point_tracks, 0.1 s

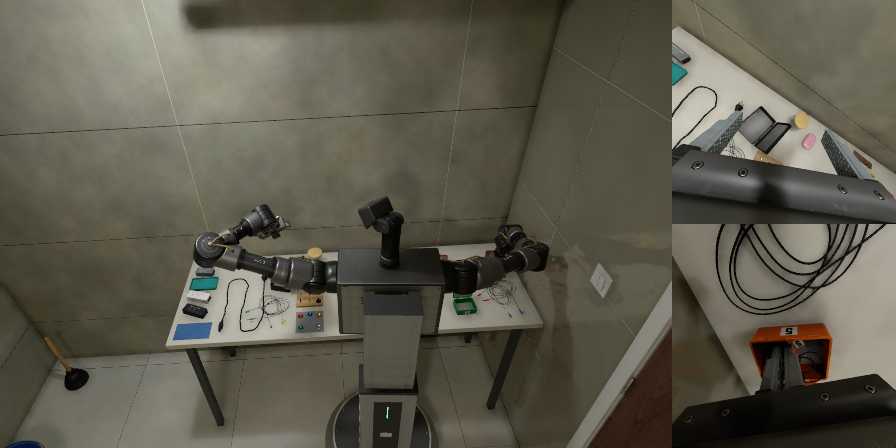R 800 229 2091, 14 66 74, -98 19 2, 4. L -260 31 1833, 0 16 99, 91 -42 7, 110. Base. Camera 2318, -4 -79 -61
0: (500.4, 254.7, 2.002)
1: (499.2, 268.8, 2.090)
2: (494.4, 269.8, 2.091)
10: (270.8, 226.0, 1.714)
11: (288.6, 223.9, 1.837)
12: (261.2, 236.5, 1.829)
base: (0.000, 0.000, 0.000)

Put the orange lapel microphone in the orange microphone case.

0: (500.2, 254.6, 2.002)
1: (500.3, 268.6, 2.090)
2: (493.2, 270.0, 2.091)
10: (270.7, 226.0, 1.715)
11: (288.6, 223.9, 1.837)
12: (261.2, 236.5, 1.829)
